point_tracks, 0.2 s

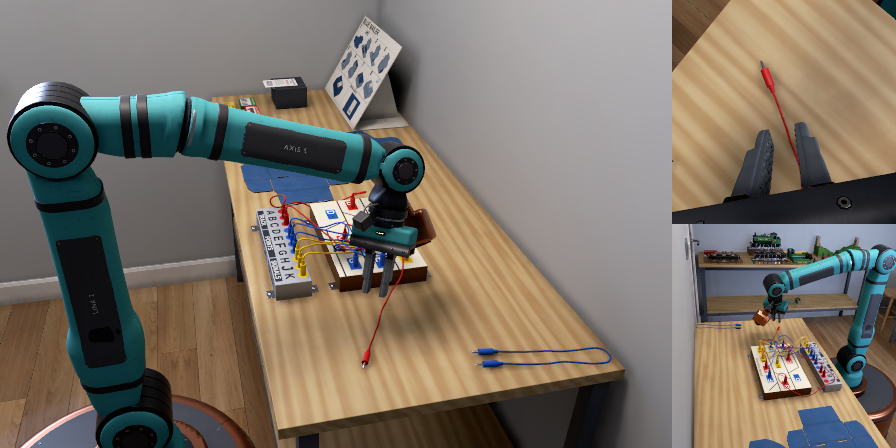R 72 117 1181, -14 97 19, -92 -20 33, 22. Camera 1604, 1 -86 -51
0: (384.8, 223.2, 1.158)
1: (385.2, 289.7, 1.175)
2: (363.6, 284.3, 1.188)

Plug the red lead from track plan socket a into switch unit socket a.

0: (382.0, 239.6, 1.157)
1: (385.3, 307.1, 1.163)
2: (362.7, 303.5, 1.172)
